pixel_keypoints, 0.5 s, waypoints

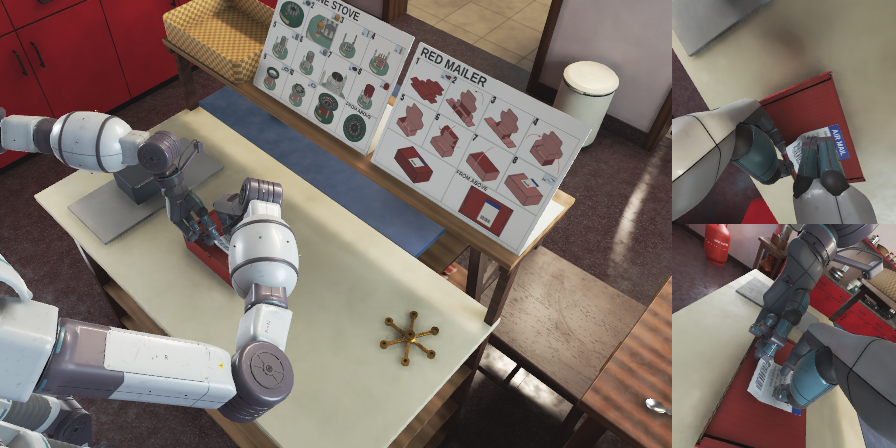R -261 27 1564, 0 64 77, -66 -58 48, 7, tips 21 38 154, 24 78 155, 9 54 93. L -320 34 1535, 67 74 3, 52 -44 -73, 4, tips 22 -40 153, 24 -74 154, 9 -54 93. Base. Camera 1302, 0 -65 -76

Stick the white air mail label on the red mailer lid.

R394472504403522503395511505t499498500i499500500m500500500 L344466501377514499373522503t500500500i500499500m500500499 B500500500
